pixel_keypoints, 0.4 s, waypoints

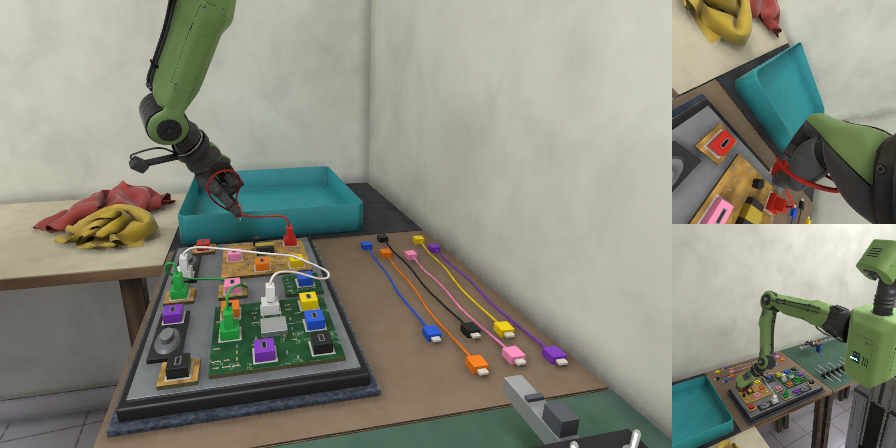R -197 -32 870, 54 80 27, -13 -24 96, 6, tips 15 31 126, 15 62 127, 6 43 72, -10 40 63. Base. Camera 359, -1 -95 -32

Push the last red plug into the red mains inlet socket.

R358397497394476501396473494t500509498i501493498m500500501r500500501 B500500500
